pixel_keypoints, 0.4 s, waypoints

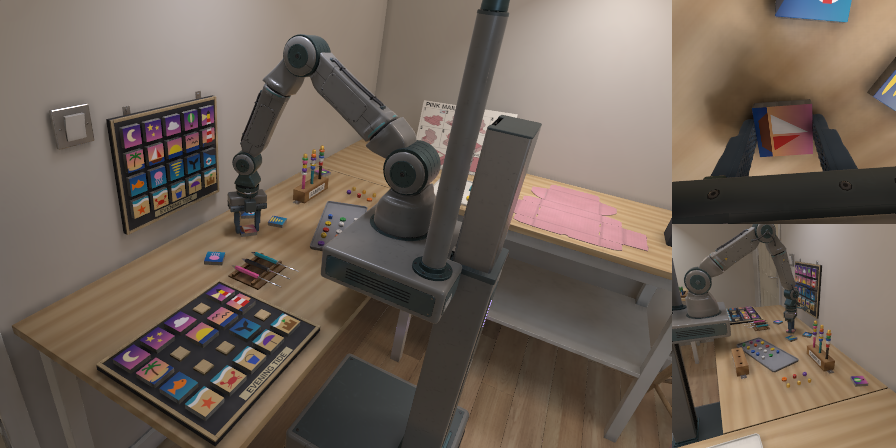R -279 12 1419, -10 87 48, 91 -12 39, 49. Base. Camera 1536, 9 -87 -48

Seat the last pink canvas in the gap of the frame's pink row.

R411446494401499495420495493
